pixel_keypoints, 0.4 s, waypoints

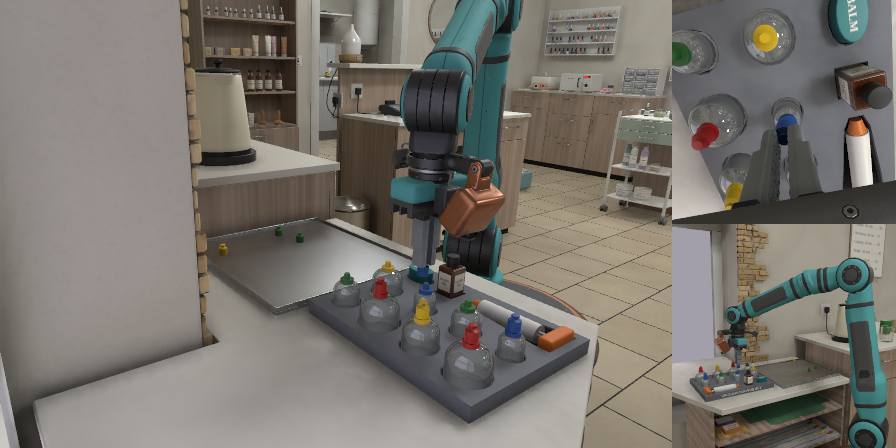R 130 49 750, -2 95 30, 81 -16 57, 9. Camera 1096, 2 -95 -30

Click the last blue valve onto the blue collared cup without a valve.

R598434496587556499596551493
